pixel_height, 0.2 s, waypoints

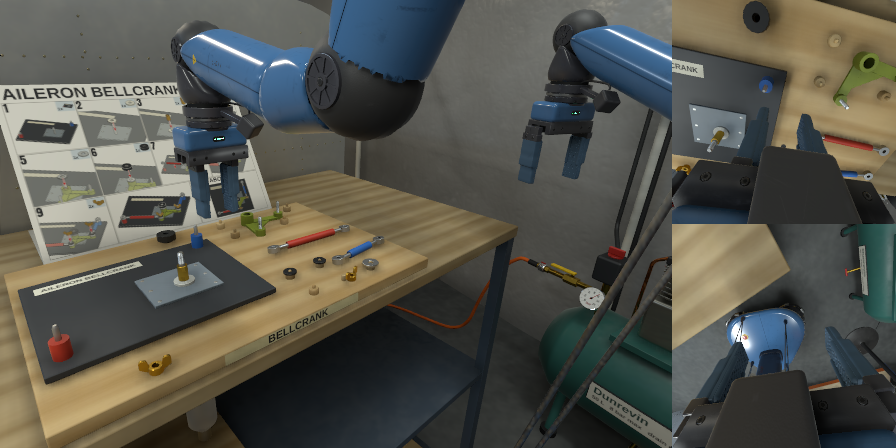R 386 177 707, 0 100 0, 94 0 35, 94. L -182 211 599, 0 100 0, 73 0 68, 36. Camera 308, 1 37 93, 100 -2 0

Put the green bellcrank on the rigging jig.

R549172132 L229199091501500500500
